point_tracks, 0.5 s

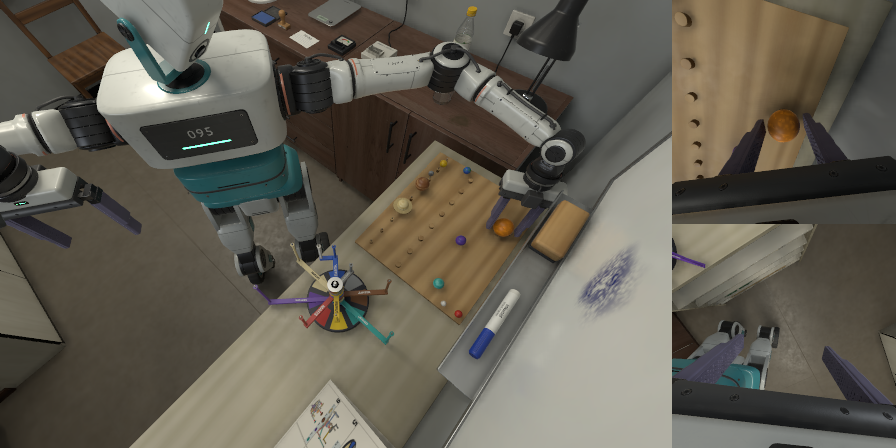R -468 19 594, 5 47 88, -98 19 -5, 128. L 452 9 809, -3 63 77, 93 29 -21, 61. Base. Camera 785, -5 -47 -88
0: (43.5, 200.3, 0.488)
1: (136.3, 225.5, 0.598)
2: (60.2, 240.1, 0.591)
10: (526.1, 194.8, 0.716)
11: (519.0, 230.7, 0.800)
12: (487.3, 221.9, 0.817)
base: (0.000, 0.000, 0.000)

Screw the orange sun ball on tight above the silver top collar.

0: (43.4, 200.5, 0.488)
1: (136.2, 225.6, 0.598)
2: (60.1, 240.2, 0.591)
10: (526.7, 194.2, 0.713)
11: (514.6, 228.9, 0.800)
12: (492.5, 222.8, 0.812)
